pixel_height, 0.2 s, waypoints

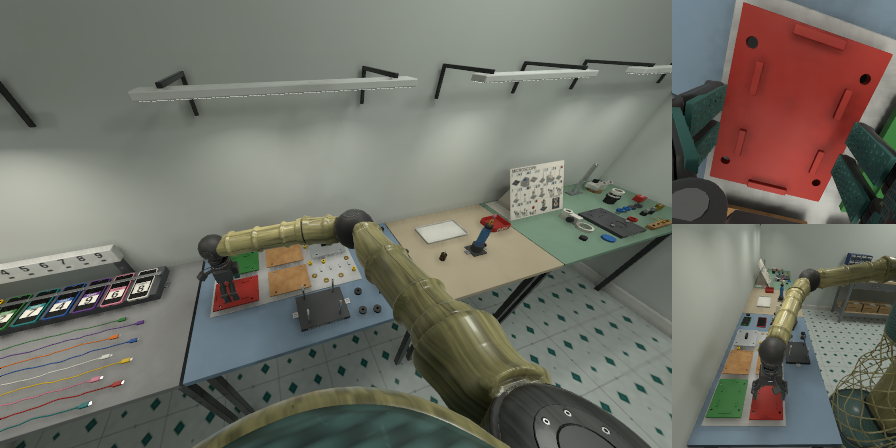R -413 767 529, 0 100 0, -30 0 95, 97. Base. Camera 831, 0 64 77, 100 0 0

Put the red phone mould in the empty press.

R234288052500501500500 B500500500
